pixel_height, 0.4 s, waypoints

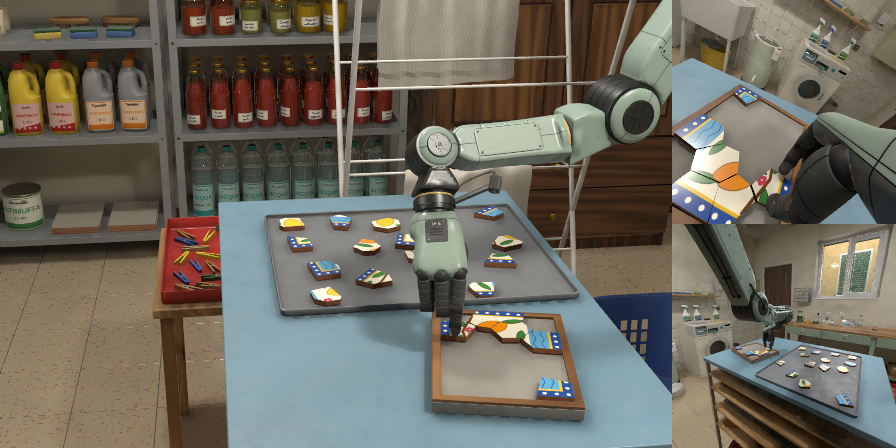R 187 706 1293, 12 99 -1, -11 0 -99, 15, tips 19 32 149, 20 81 150, 8 52 90, -14 48 80. Base. Camera 758, 0 39 92, 100 -1 0

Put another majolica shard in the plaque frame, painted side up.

R459297074500497500507t500495500i499504500m500500500r500500500
